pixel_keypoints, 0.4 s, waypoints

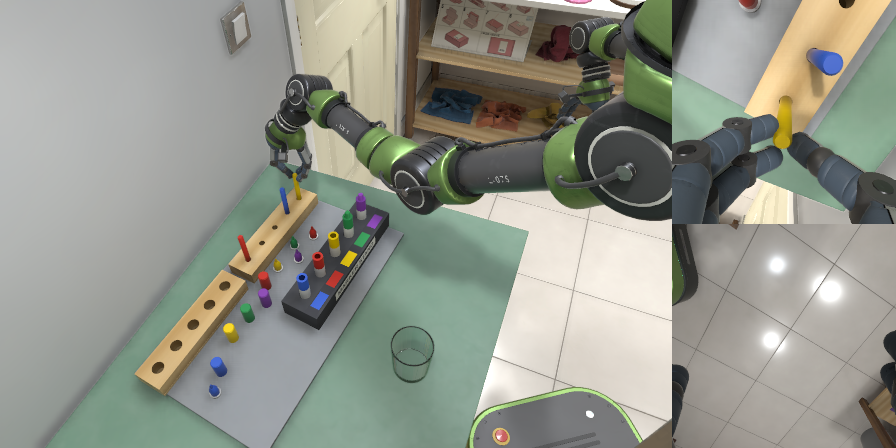R 628 -242 1264, 8 65 76, -20 -73 65, 126, tips 0 -75 146, 12 74 147, -12 74 147. L -100 -124 1179, 11 65 76, -99 -1 15, 3, tips 0 11 146, 12 -12 148, -12 -7 147. Base. Camera 935, -8 -64 -76

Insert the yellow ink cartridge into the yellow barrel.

R755300500 L447349479453410480459410481t500494497i500506497m500502498 B500500500
